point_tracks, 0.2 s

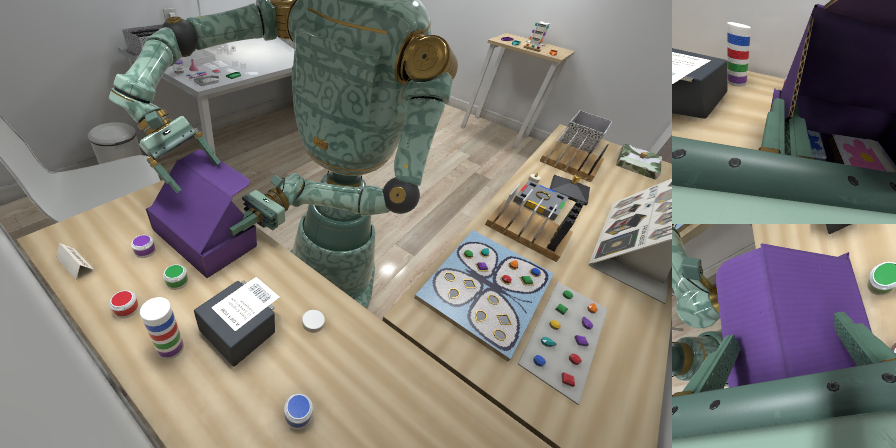R -332 -120 844, 53 78 33, -65 63 -43, 103. L -247 11 858, -65 50 -57, -76 -47 45, 2. Base. Camera 1496, 10 -74 -66
0: (160.0, 128.7, 0.805)
1: (215.7, 158.3, 0.871)
2: (173.4, 187.7, 0.818)
10: (269.9, 204.1, 0.927)
11: (229.5, 225.3, 0.863)
12: (235.3, 229.7, 0.853)
base: (0.000, 0.000, 0.000)

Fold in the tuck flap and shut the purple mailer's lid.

0: (162.6, 131.6, 0.813)
1: (217.6, 160.7, 0.879)
2: (175.8, 189.9, 0.826)
10: (269.7, 204.0, 0.927)
11: (229.6, 225.5, 0.862)
12: (234.9, 229.5, 0.853)
